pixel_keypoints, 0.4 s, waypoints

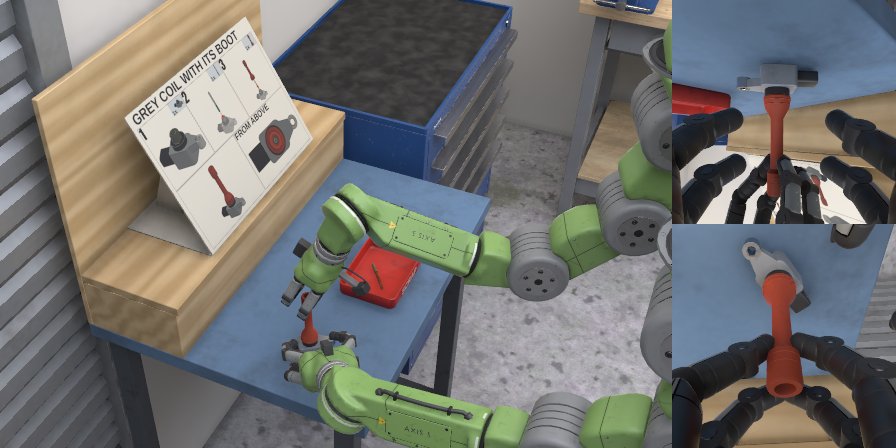R -63 138 1581, -35 61 71, -45 56 -70, 6, tips 18 -12 146, 18 11 146, -18 5 145, -18 -5 145. L -35 217 1533, -22 -15 96, -97 17 -19, 55, tips 19 35 147, 18 -36 146, -18 -35 146, -18 35 146. Camera 1241, 0 -77 -64

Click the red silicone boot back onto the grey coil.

R486555500466609498461619501t500528484i500460472m500465473r500535473 L493719500457694500502681500t499500500i500499500m500499500r500501500
